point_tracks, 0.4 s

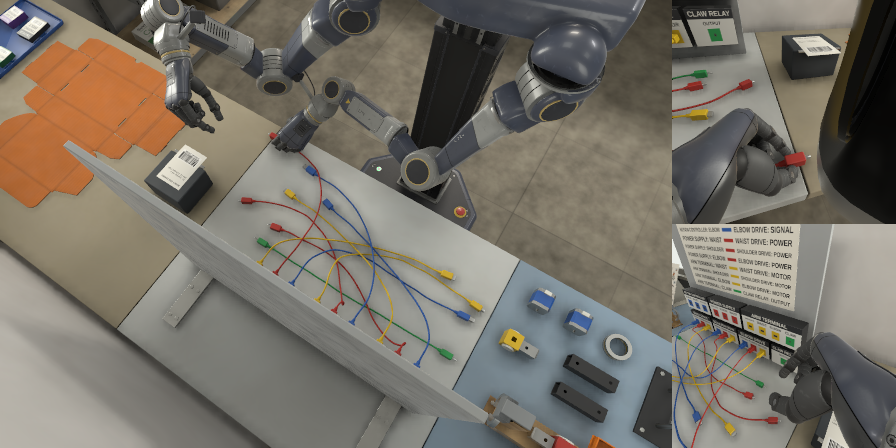R -266 -223 948, 55 59 59, -32 80 -50, 11, tips 15 28 124, 15 66 126, 7 44 74, -10 40 66, -21 39 60. L -164 -243 1232, -50 3 87, 50 -80 32, 5, tips 15 -32 124, 16 -61 126, 6 -43 74, -10 -40 66, -22 -39 60. Base. Camera 1056, -3 -38 -92
0: (169.8, 77.2, 0.877)
1: (215.9, 115.7, 0.956)
2: (209.2, 125.6, 0.940)
3: (0.015, 0.028, 0.124)
4: (0.015, 0.066, 0.126)
5: (0.007, 0.044, 0.074)
6: (-0.010, 0.040, 0.066)
7: (-0.021, 0.039, 0.060)
10: (294.9, 127.4, 1.128)
11: (279.5, 133.6, 1.236)
12: (274.7, 140.1, 1.228)
13: (0.015, -0.032, 0.124)
14: (0.016, -0.061, 0.126)
15: (0.006, -0.043, 0.074)
16: (-0.010, -0.040, 0.066)
17: (-0.022, -0.039, 0.060)
base: (0.000, 0.000, 0.000)

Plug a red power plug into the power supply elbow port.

0: (169.8, 77.2, 0.877)
1: (215.8, 115.8, 0.956)
2: (209.2, 125.6, 0.940)
4: (0.015, 0.065, 0.125)
5: (0.006, 0.043, 0.074)
6: (-0.010, 0.040, 0.065)
10: (294.9, 127.4, 1.128)
11: (279.1, 134.2, 1.235)
12: (275.2, 139.4, 1.229)
13: (0.016, -0.042, 0.122)
14: (0.018, -0.049, 0.123)
15: (0.006, -0.043, 0.072)
16: (-0.010, -0.040, 0.064)
17: (-0.021, -0.040, 0.058)
